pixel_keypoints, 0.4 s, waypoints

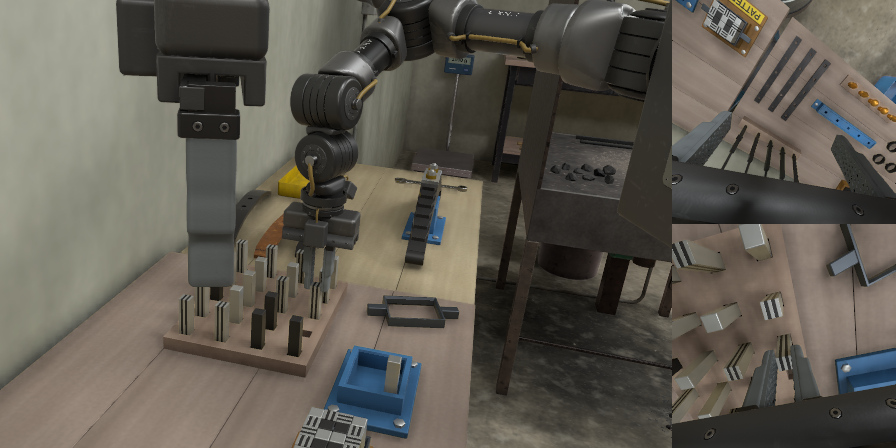R -30 91 1012, -8 93 36, 97 15 -18, 17. L -68 -5 356, -8 93 36, 16 37 -91, 110. Base. Camera 537, 8 -93 -36

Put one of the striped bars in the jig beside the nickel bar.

R487470496472573496491578497 L379148499 B500500500
